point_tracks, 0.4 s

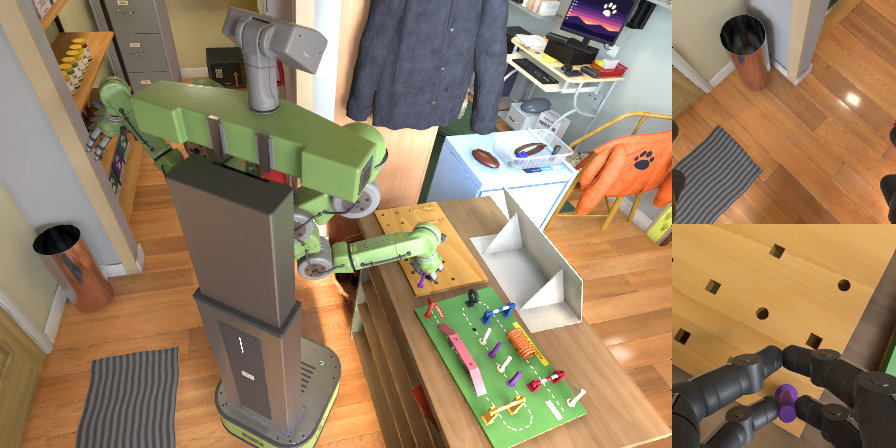R 302 152 1300, 24 44 87, 72 52 -46, 0, tips 18 -7 146, 18 6 146, -18 14 146, -18 -10 147. L -745 -271 1319, -46 40 79, 56 -56 61, 126, tips 18 74 147, 18 -74 147, -18 -74 147, -18 74 147. Base. Camera 1093, 6 -71 -70
0: (424.9, 255.8, 1.196)
1: (423.8, 267.3, 1.305)
2: (428.8, 270.8, 1.296)
3: (0.018, -0.007, 0.146)
4: (0.018, 0.006, 0.146)
5: (-0.018, 0.014, 0.146)
6: (-0.018, -0.010, 0.147)
10: (113.5, 120.3, 1.224)
11: (131.8, 133.0, 1.363)
12: (92.3, 151.8, 1.274)
13: (0.018, 0.074, 0.147)
14: (0.018, -0.074, 0.147)
15: (-0.018, -0.074, 0.147)
16: (-0.018, 0.074, 0.147)
base: (0.000, 0.000, 0.000)

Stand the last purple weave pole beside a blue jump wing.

0: (432.8, 254.2, 1.164)
1: (432.4, 266.8, 1.271)
2: (437.2, 270.7, 1.261)
3: (0.018, -0.005, 0.145)
4: (0.018, 0.003, 0.144)
5: (-0.018, 0.008, 0.144)
6: (-0.018, -0.005, 0.144)
10: (113.5, 120.3, 1.224)
11: (131.9, 133.0, 1.363)
12: (92.3, 151.8, 1.274)
